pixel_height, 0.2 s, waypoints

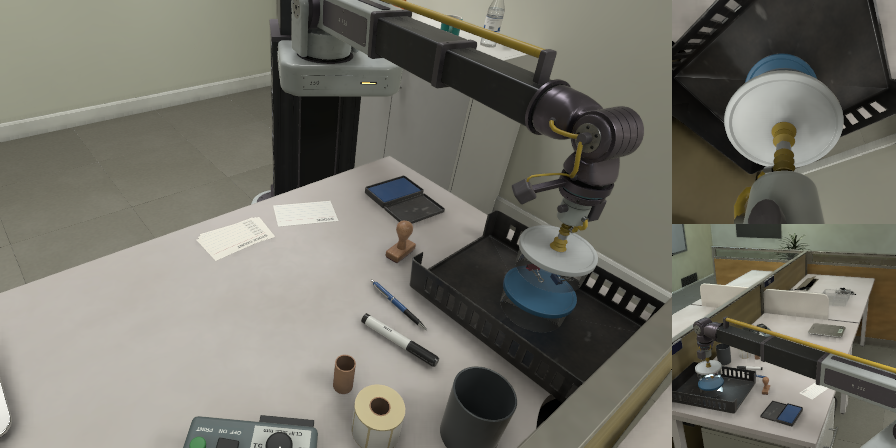R 376 457 584, 0 100 0, -36 1 93, 0. Camera 599, 4 60 80, 100 -6 0

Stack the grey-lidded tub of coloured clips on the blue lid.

R554254127
